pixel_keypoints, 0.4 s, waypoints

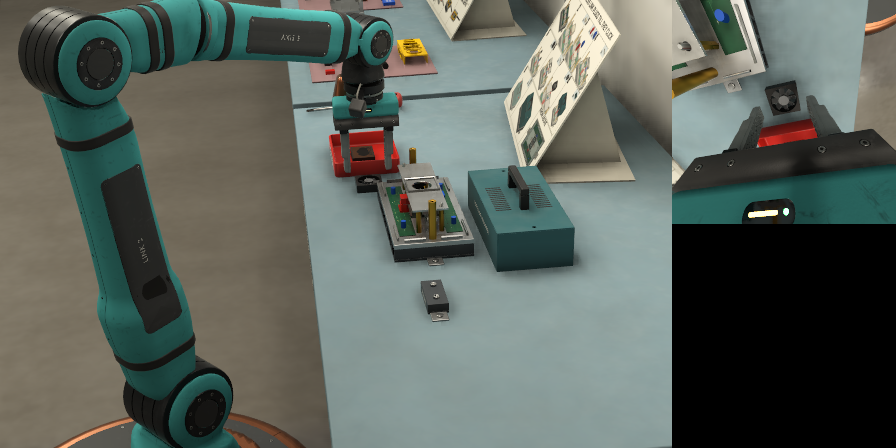R 56 -108 1912, 5 90 43, -100 8 -4, 61. Base. Camera 782, -5 -90 -43

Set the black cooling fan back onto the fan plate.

R529337506 B500500500
